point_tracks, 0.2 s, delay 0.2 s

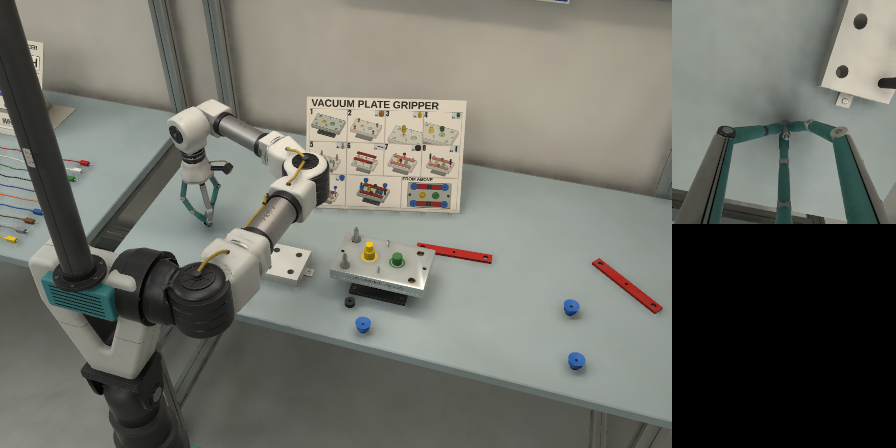R -345 -17 1808, 3 73 68, -56 58 -60, 6, tips 0 -8 198, 10 6 199, -7 4 199. Base. Camera 1246, -2 -73 -68
0: (198.5, 182.2, 1.726)
1: (209.2, 214.0, 1.816)
2: (202.7, 219.6, 1.800)
3: (0.000, -0.008, 0.198)
4: (0.010, 0.006, 0.199)
5: (-0.007, 0.004, 0.199)
base: (0.000, 0.000, 0.000)

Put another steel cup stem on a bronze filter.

0: (217.5, 169.9, 1.671)
1: (227.1, 203.7, 1.760)
2: (221.4, 208.6, 1.747)
3: (0.000, 0.004, 0.194)
4: (-0.007, -0.004, 0.192)
5: (0.010, -0.005, 0.191)
